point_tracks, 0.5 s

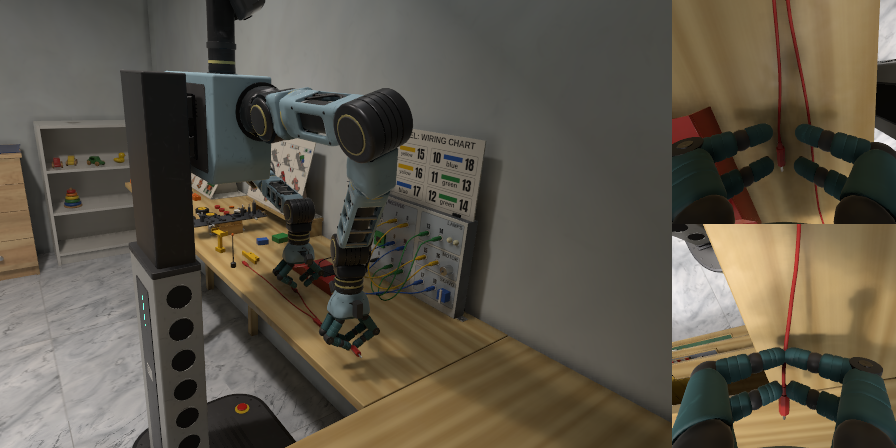R 26 265 942, -1 97 22, 92 -8 38, 0, tips 19 -6 110, 19 8 110, -19 9 109, -19 -9 109. L -106 176 1236, -4 96 28, -92 8 -39, 18, tips 19 17 109, 19 -17 109, -19 -17 109, -19 18 109. Base. Camera 593, 5 -95 -31
0: (347.8, 294.6, 0.915)
1: (342.8, 348.4, 0.938)
2: (351.3, 346.6, 0.946)
3: (0.019, -0.006, 0.110)
4: (0.019, 0.008, 0.110)
5: (-0.019, 0.009, 0.109)
6: (-0.019, -0.009, 0.109)
10: (297.6, 245.6, 1.202)
11: (290.6, 287.0, 1.229)
12: (303.6, 285.2, 1.243)
13: (0.019, 0.017, 0.109)
14: (0.019, -0.017, 0.109)
15: (-0.019, -0.017, 0.109)
16: (-0.019, 0.018, 0.109)
base: (0.000, 0.000, 0.000)

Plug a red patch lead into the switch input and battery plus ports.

0: (347.9, 294.6, 0.915)
1: (342.9, 348.3, 0.938)
2: (351.4, 346.5, 0.946)
3: (0.019, -0.003, 0.108)
4: (0.019, 0.003, 0.107)
5: (-0.019, 0.006, 0.107)
6: (-0.019, -0.006, 0.107)
10: (298.4, 254.0, 1.217)
11: (291.4, 294.8, 1.243)
12: (304.2, 292.7, 1.259)
13: (0.019, 0.017, 0.110)
14: (0.019, -0.018, 0.110)
16: (-0.019, 0.017, 0.109)
